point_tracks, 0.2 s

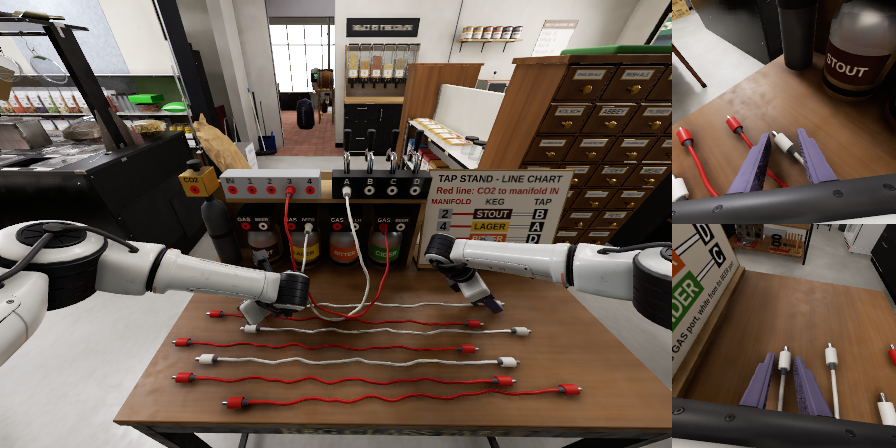R 419 209 602, 71 58 40, -1 57 -82, 30. L -225 206 607, -56 32 77, 62 -45 64, 42. Base. Head 0 35. Camera 534, 0 -82 -57
0: (470.0, 279.3, 0.555)
1: (485.8, 293.1, 0.623)
2: (496.2, 309.1, 0.582)
10: (266.4, 295.8, 0.515)
11: (261.5, 291.7, 0.627)
12: (242.0, 306.9, 0.587)
base: (0.000, 0.000, 0.000)
head: (0.000, 0.611)

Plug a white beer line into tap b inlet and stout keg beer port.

0: (470.0, 279.5, 0.555)
1: (488.6, 297.9, 0.611)
2: (492.8, 304.3, 0.595)
10: (266.8, 296.0, 0.516)
11: (262.0, 292.0, 0.628)
12: (242.5, 307.2, 0.588)
